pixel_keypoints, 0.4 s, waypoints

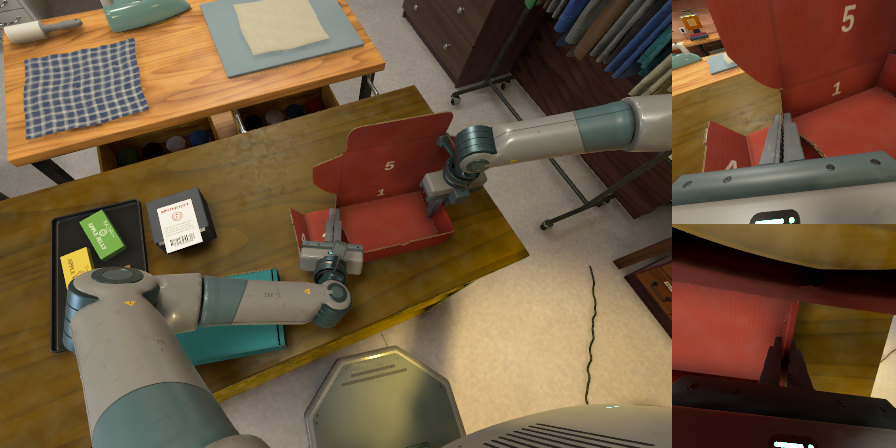R 249 -33 872, -5 41 91, 96 -22 15, 9. L -3 -21 830, 4 -66 75, 100 8 2, 2. Base. Camera 781, 5 -42 -91

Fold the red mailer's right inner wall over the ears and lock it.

R613444496587482495604476499 L495537502500485501494484501 B500500500
